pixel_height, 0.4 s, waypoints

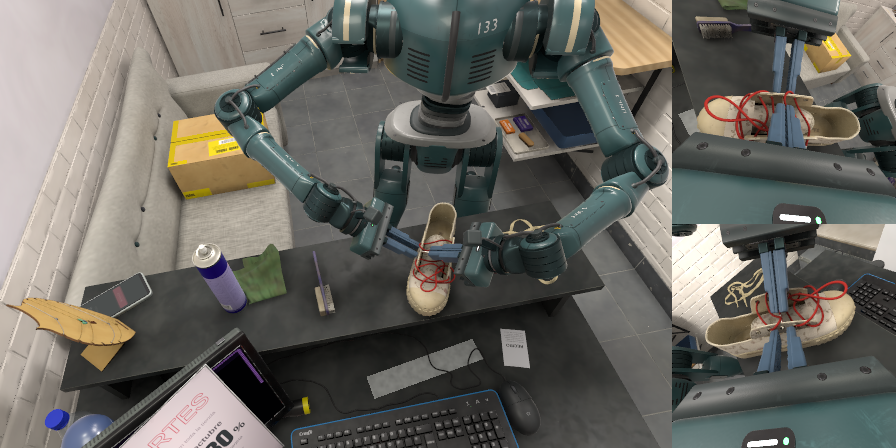R 89 716 485, 82 54 -20, -32 15 -93, 10. L 136 707 466, -68 57 45, 44 -17 88, 1. Base. Camera 785, -7 79 61, 100 9 0

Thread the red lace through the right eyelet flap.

R410248068 L429251076500500500499 B500500500
